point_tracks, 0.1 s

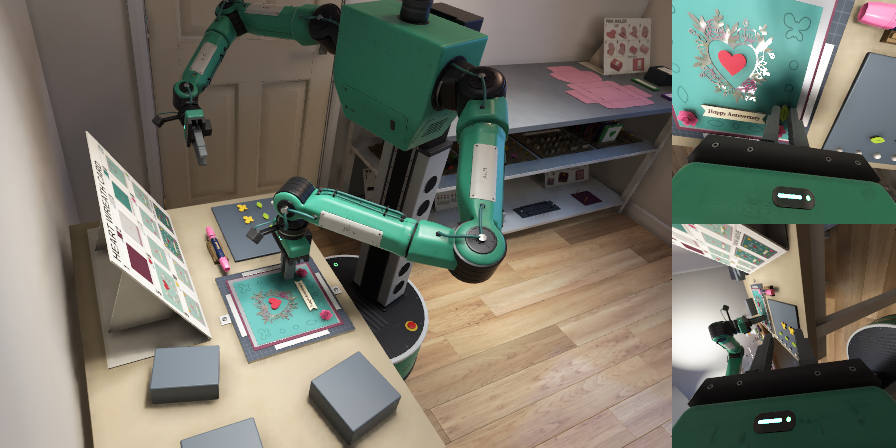R -366 -183 1318, 32 89 -33, -30 43 85, 31. L -113 108 1113, -14 77 62, -43 -61 66, 13. Base. Camera 1666, 14 -78 -62
0: (191.6, 120.7, 1.358)
1: (202.1, 151.2, 1.296)
2: (200.8, 161.4, 1.340)
10: (290.4, 230.2, 1.038)
11: (283.7, 264.9, 1.124)
12: (288.8, 274.5, 1.102)
base: (0.000, 0.000, 0.000)

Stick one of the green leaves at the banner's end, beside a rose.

0: (191.7, 120.6, 1.358)
1: (202.1, 151.2, 1.296)
2: (200.9, 161.4, 1.340)
10: (290.6, 231.4, 1.041)
11: (283.9, 266.5, 1.125)
12: (288.5, 275.3, 1.105)
